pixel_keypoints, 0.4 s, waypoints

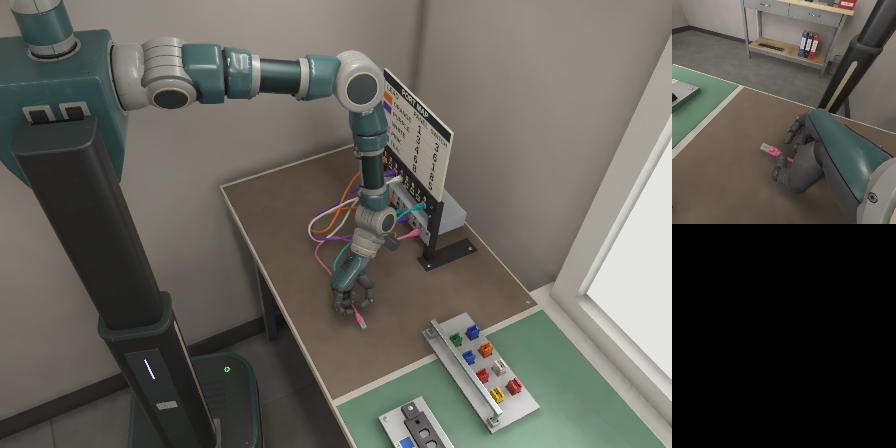R 49 201 1274, 24 90 36, -89 35 -29, 7, tips 18 31 107, 18 64 108, 6 43 74, -10 40 66, -21 39 60. Base. Camera 1908, 0 -68 -73

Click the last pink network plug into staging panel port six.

R509561501527625502514634500t500500500i500500499m500500500r500500500l500500500 B500500500
